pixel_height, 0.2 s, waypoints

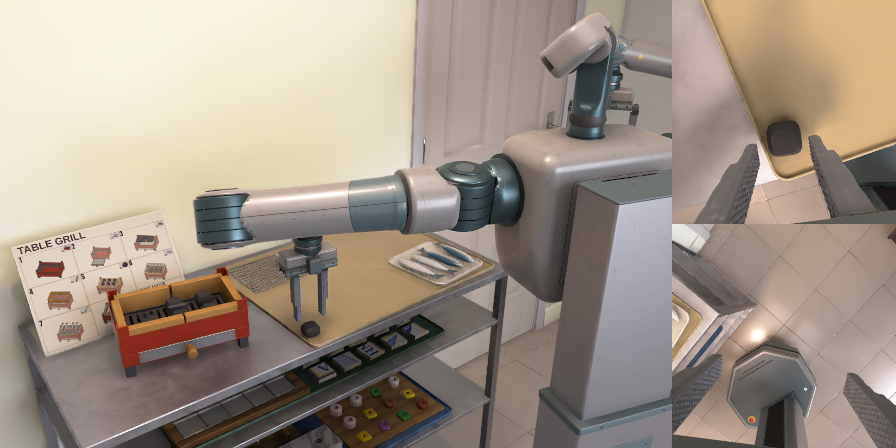R 661 504 1598, 0 100 0, 93 0 -36, 128. L -72 807 1331, 0 100 0, 90 0 44, 52. Base. Camera 873, 0 40 92, 100 1 0

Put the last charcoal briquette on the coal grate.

R595152369 L309312063500500500500 B500500500
